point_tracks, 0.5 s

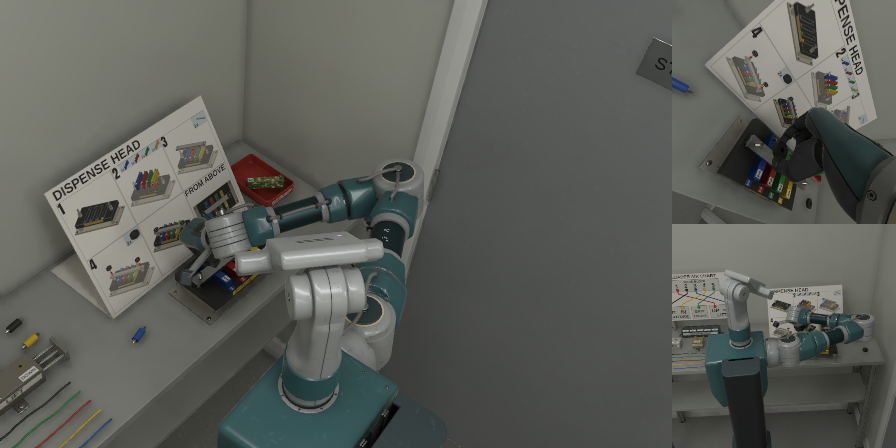R -263 69 1554, 9 47 88, -78 -51 36, 11, tips 15 29 124, 16 66 125, 6 44 63, -10 43 56, -22 42 51. Base. Camera 1331, 12 -68 -73
0: (190.4, 229.6, 1.449)
1: (211.3, 261.1, 1.549)
2: (200.2, 253.0, 1.560)
3: (0.015, 0.029, 0.124)
4: (0.016, 0.066, 0.125)
5: (0.006, 0.044, 0.063)
6: (-0.010, 0.043, 0.056)
7: (-0.022, 0.042, 0.051)
base: (0.000, 0.000, 0.000)

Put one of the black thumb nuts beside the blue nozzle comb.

0: (182.5, 238.8, 1.446)
1: (202.0, 268.1, 1.548)
2: (194.9, 262.9, 1.555)
3: (0.017, 0.047, 0.118)
4: (0.018, 0.048, 0.119)
6: (-0.011, 0.043, 0.055)
7: (-0.022, 0.042, 0.050)
